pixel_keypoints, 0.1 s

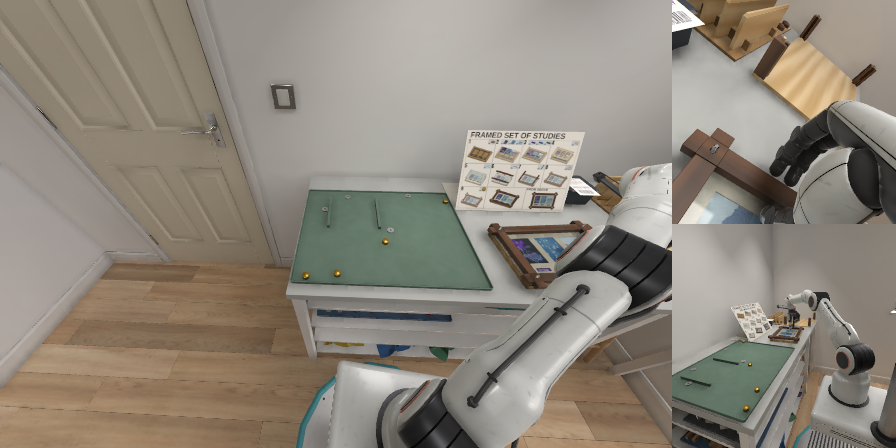R 872 71 718, 1 71 71, 100 -3 1, 35, tips 21 37 177, 34 94 179, 9 93 178, -14 58 92, -31 56 82. Base. Camera 609, 0 -71 -71

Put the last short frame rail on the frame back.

R805491501759532501778531501t500499500m500500500r500499502l500499502 B500500500
